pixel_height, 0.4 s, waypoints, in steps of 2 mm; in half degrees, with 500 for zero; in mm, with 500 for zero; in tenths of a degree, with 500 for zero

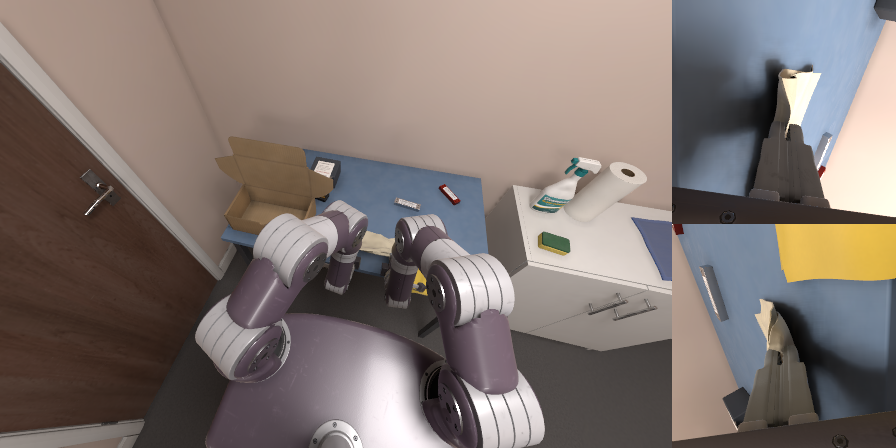R 210 841 428, 15 55 82, -15 84 -53, 2. L 61 842 468, 26 54 80, 10 -84 53, 2. Base. Camera 1678, 0 82 57, 100 0 0

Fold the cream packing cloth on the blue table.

R391263413501501500502 L350253412502500500502 B500500500
